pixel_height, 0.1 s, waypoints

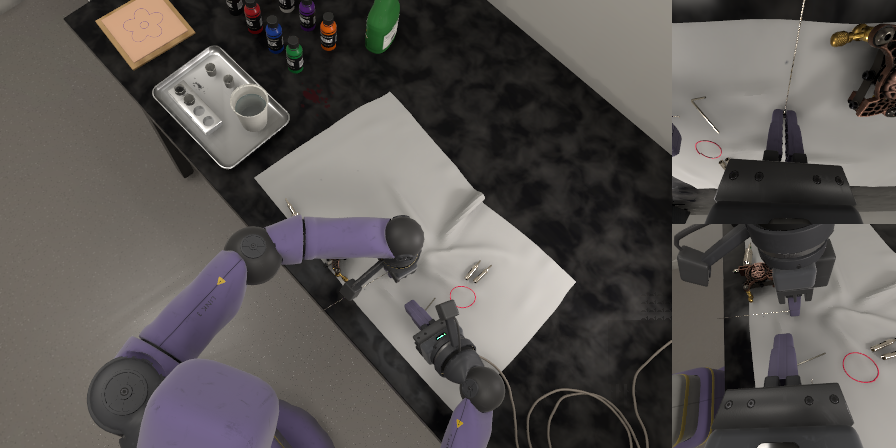R 134 976 197, -47 47 75, 85 0 53, 0. L 105 1021 278, 0 100 1, -51 -1 86, 4. Camera 1034, 1 94 33, 100 -1 0

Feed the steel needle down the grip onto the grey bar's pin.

R412308059500500500501 L390268013500500501505
